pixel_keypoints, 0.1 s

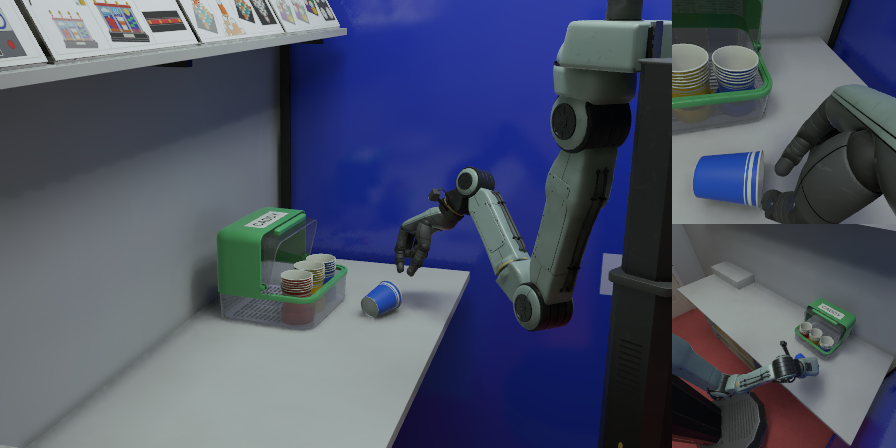R 169 104 2060, -30 95 -3, -54 -14 83, 7, tips 20 37 148, 21 74 149, 8 53 89, -13 49 79. Base. Camera 742, 1 -97 -26

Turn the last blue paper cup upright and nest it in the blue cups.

R593508515576575506568572510t500499501i500502501m500500501r500500501
